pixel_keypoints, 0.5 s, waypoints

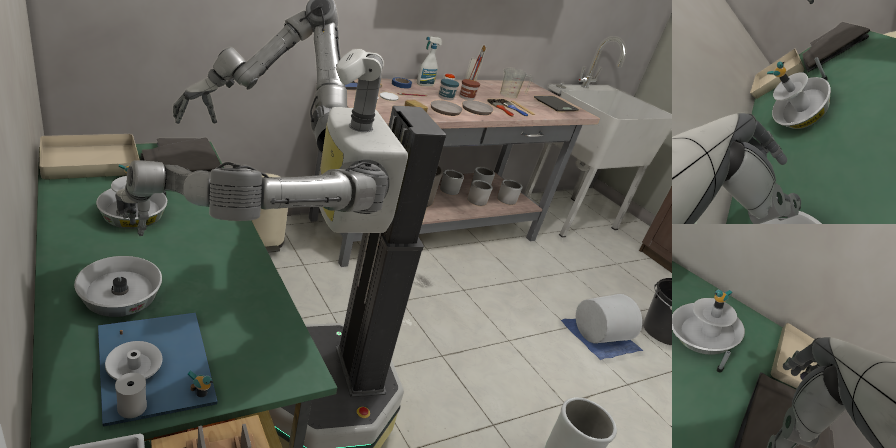R -480 -358 1908, -14 84 53, -97 0 -26, 104, tips 9 -10 133, 25 112 135, 7 113 135, -11 113 131. L -542 2 1511, -15 84 52, 63 49 -60, 27, tips 14 -21 134, 16 -80 136, 7 -47 80, -11 -44 71. Base. Camera 1008, 15 -84 -53

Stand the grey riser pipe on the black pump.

R361293500 L322375589325436586319426585t500500500i500500500m500500500r500500500 B500500500
